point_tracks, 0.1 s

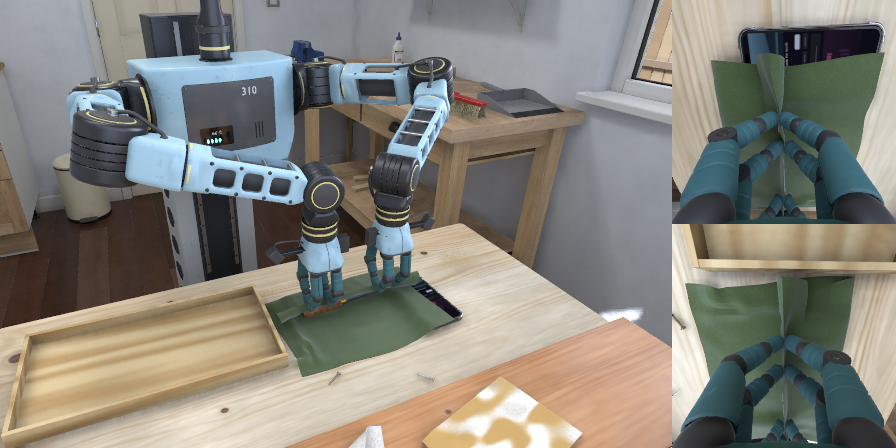R -30 136 836, -2 88 47, -41 -44 80, 0, tips 19 -7 132, 19 8 132, -19 7 132, -19 -8 132. L 97 110 887, -2 88 48, 41 44 -80, 0, tips 18 1 131, 19 -13 131, -19 -8 132, -19 7 132. Base. Camera 561, 1 -88 -47
0: (318.5, 240.9, 0.780)
1: (320.7, 301.4, 0.829)
2: (316.5, 295.1, 0.844)
3: (0.019, -0.007, 0.132)
4: (0.019, 0.008, 0.132)
5: (-0.019, 0.007, 0.132)
6: (-0.019, -0.008, 0.132)
10: (390.3, 225.5, 0.830)
11: (388.3, 283.3, 0.879)
12: (383.1, 277.6, 0.895)
13: (0.018, 0.001, 0.131)
14: (0.019, -0.013, 0.131)
15: (-0.019, -0.008, 0.132)
16: (-0.019, 0.007, 0.132)
base: (0.000, 0.000, 0.000)

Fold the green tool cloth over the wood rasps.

0: (320.1, 254.2, 0.785)
1: (322.5, 313.7, 0.833)
2: (318.2, 307.3, 0.849)
3: (0.019, 0.009, 0.124)
4: (0.019, -0.014, 0.120)
5: (-0.019, -0.015, 0.120)
6: (-0.019, 0.015, 0.120)
10: (391.4, 238.0, 0.835)
11: (389.7, 295.0, 0.883)
12: (384.5, 289.2, 0.899)
13: (0.019, -0.012, 0.123)
14: (0.019, 0.006, 0.121)
15: (-0.019, 0.014, 0.120)
16: (-0.019, -0.015, 0.120)
